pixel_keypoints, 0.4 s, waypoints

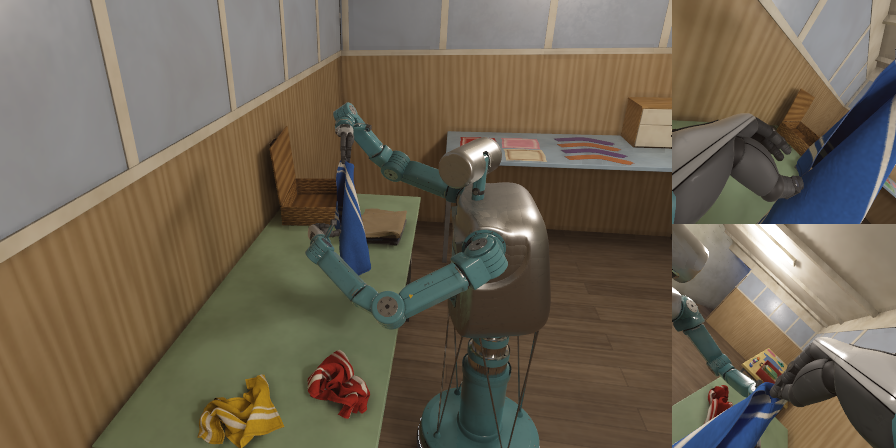R 36 -216 1659, -2 99 -13, -9 -13 -99, 0, tips 10 46 123, 20 38 120, 5 57 128. L -14 20 1704, 60 -11 79, 79 24 -56, 35, tips 15 -22 124, 21 -72 125, 4 -72 125. Base. Camera 1040, -3 -90 -43

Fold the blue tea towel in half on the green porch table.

R510351500510404500509401500t511534479i499488492m500479489 L476511512503506513493501509t500500500i500500500m500500500 B500500500
